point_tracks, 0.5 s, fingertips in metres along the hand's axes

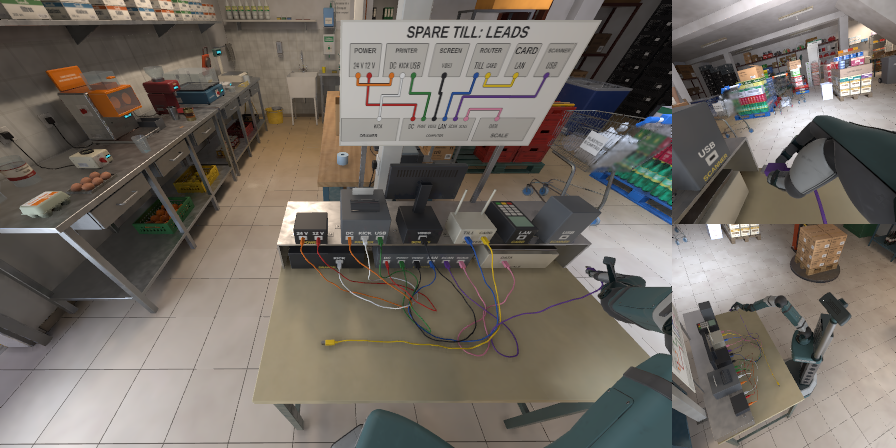R 787 149 675, 17 -11 98, 99 6 -16, 1, tips 16 32 124, 16 57 125, 6 39 69. Base. Head 32 42. Camera 766, 0 -74 -67
0: (643.2, 288.0, 0.557)
1: (592.0, 272.0, 0.676)
2: (600.3, 272.7, 0.673)
3 thumb: (0.016, 0.032, 0.124)
4 index: (0.016, 0.057, 0.125)
5 middle: (0.006, 0.039, 0.069)
base: (0.000, 0.000, 0.000)
head: (0.565, 0.734)

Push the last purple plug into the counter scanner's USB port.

0: (642.5, 279.3, 0.577)
1: (592.9, 265.2, 0.696)
2: (600.5, 265.8, 0.693)
3 thumb: (0.018, 0.058, 0.113)
4 index: (0.021, 0.032, 0.113)
5 middle: (0.005, 0.039, 0.069)
